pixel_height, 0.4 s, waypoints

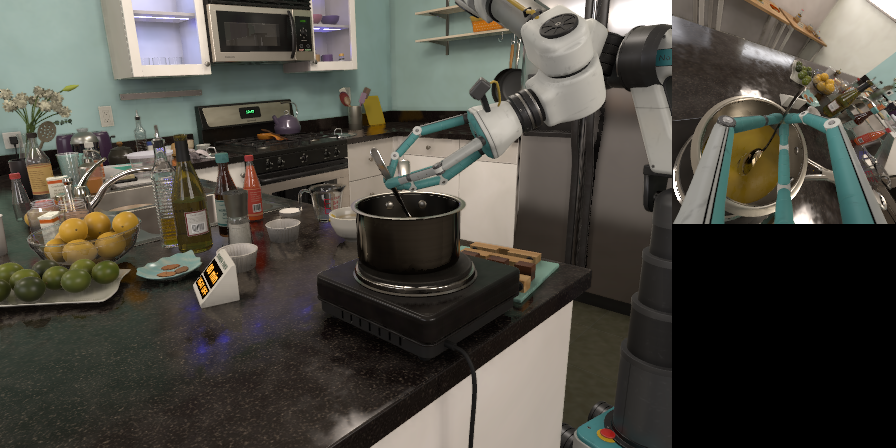R 79 152 746, -89 44 9, 6 -9 99, 0, tips 0 -8 198, 3 2 198, -3 2 199. Base. Camera 371, -2 28 96, 100 5 0

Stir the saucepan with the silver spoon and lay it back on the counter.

R366175230504500525541t500523490i468482482m532482482 B500500500
